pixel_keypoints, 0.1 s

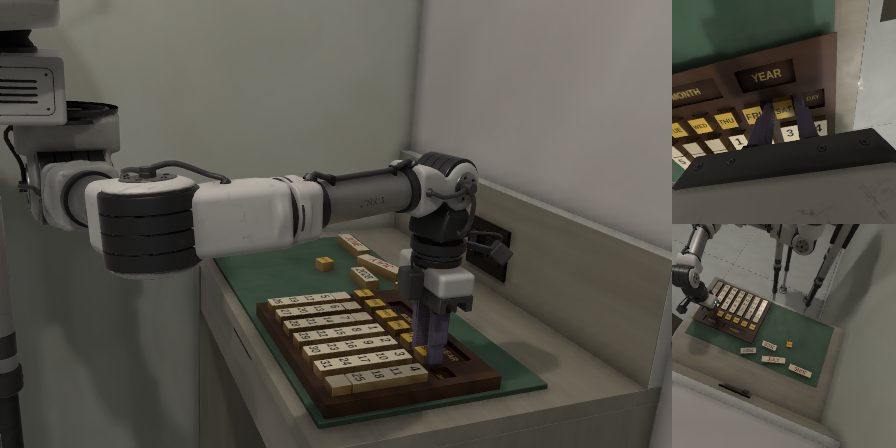R 120 162 880, -5 96 28, 37 28 -88, 28. Camera 437, 5 -96 -28

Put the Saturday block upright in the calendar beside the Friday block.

R598555500579668505601698494
